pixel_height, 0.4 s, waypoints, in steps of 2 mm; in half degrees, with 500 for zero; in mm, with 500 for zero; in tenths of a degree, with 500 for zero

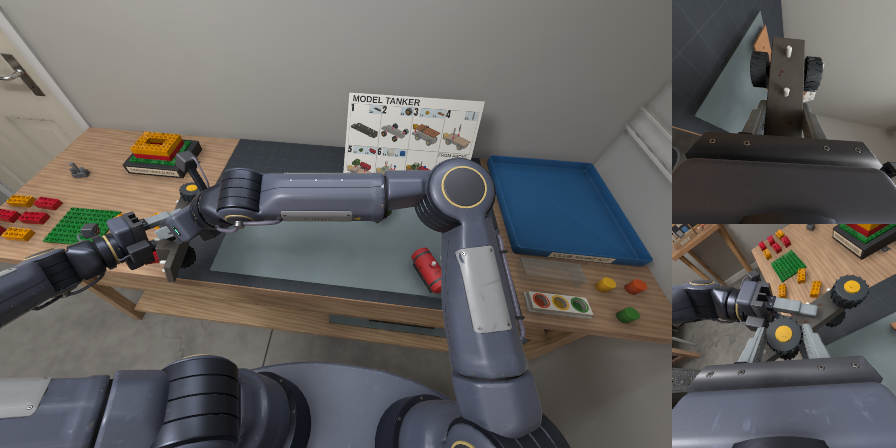R -315 450 346, -78 58 21, 42 26 87, 52. L -350 512 398, 67 26 70, 18 -97 19, 46. Base. Camera 1502, 0 79 61, 100 0 0

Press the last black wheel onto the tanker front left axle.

R175226524501500500490 L179222495500499500490 B500500500
